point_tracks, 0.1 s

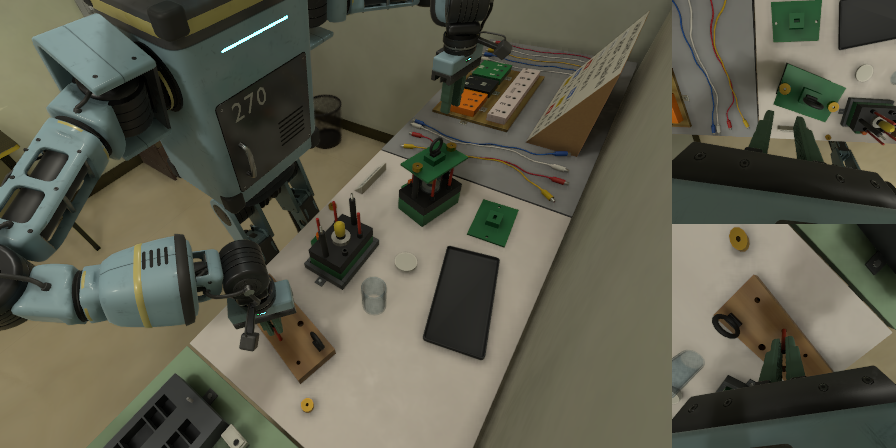R -123 207 702, 10 66 75, -97 25 -8, 7. L 262 -275 803, 10 66 75, -72 56 -40, 29. Base. Camera 731, -10 -65 -75
0: (257.5, 296.6, 0.612)
1: (280.1, 324.8, 0.703)
2: (267.0, 328.4, 0.701)
10: (458.3, 48.8, 0.714)
11: (443.4, 107.4, 0.793)
12: (456.0, 98.3, 0.813)
base: (0.000, 0.000, 0.000)

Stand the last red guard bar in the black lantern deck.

0: (257.5, 296.7, 0.612)
1: (279.3, 325.0, 0.703)
2: (267.7, 328.2, 0.701)
10: (458.3, 48.8, 0.714)
11: (443.4, 107.5, 0.793)
12: (456.0, 98.3, 0.813)
